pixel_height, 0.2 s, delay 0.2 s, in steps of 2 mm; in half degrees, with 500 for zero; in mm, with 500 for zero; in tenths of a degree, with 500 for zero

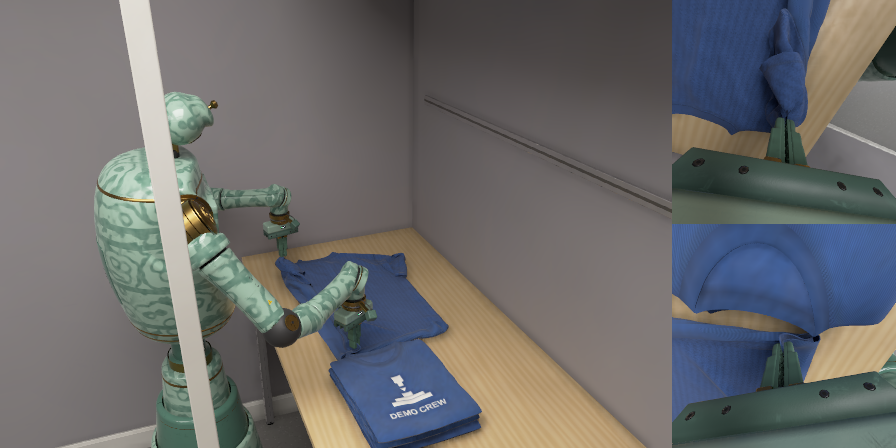R 8 1019 1457, -1 100 0, -69 -1 -72, 3. L -228 963 1930, 0 100 0, -88 0 -48, 2. Base. Camera 1072, -2 41 91, 100 4 0

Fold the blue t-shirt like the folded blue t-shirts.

R354342027500500500497 L292254048500500500499 B500500500
